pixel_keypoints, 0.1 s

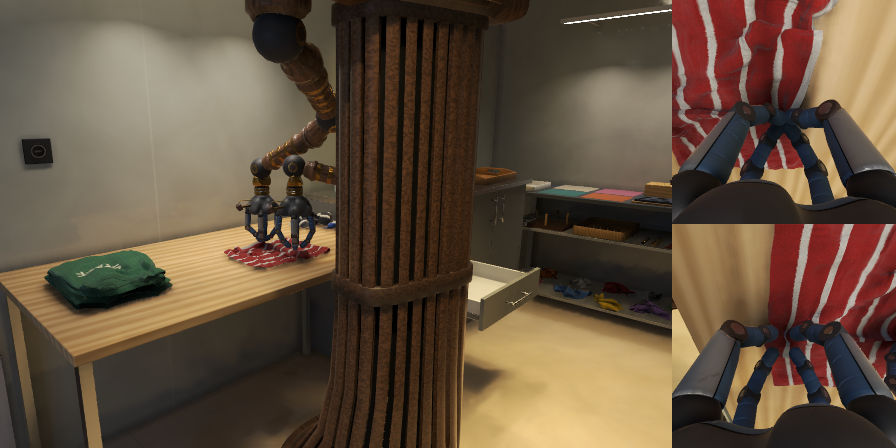R -148 71 1739, 0 97 22, -2 -22 97, 30, tips 0 -25 179, 25 0 178, 0 25 179, -25 0 179. L -289 60 1893, 0 98 22, -100 0 -2, 2, tips 0 13 173, 10 2 171, 1 -8 171, -10 0 171. Base. Camera 1319, 0 -98 -22

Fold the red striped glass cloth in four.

R458479500459530497459524503t500499500i502500500m500502500r498500500 L426478501426522501429522501t500480486i473498479m499525480r527500480 B500500500
